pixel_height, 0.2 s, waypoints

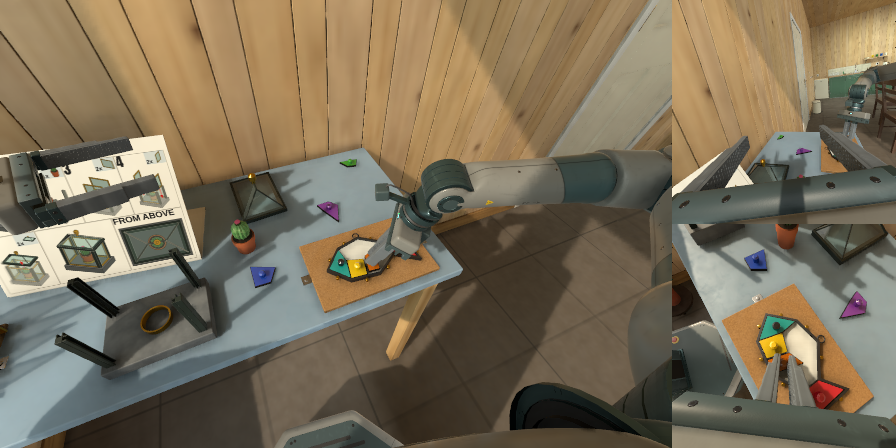R 88 548 383, -36 93 11, 30 0 95, 14. L -334 287 389, 75 14 65, 66 1 -75, 128. Camera 599, 0 75 66, 100 0 0

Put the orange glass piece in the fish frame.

R372258041500500500486 L134162312500500500500
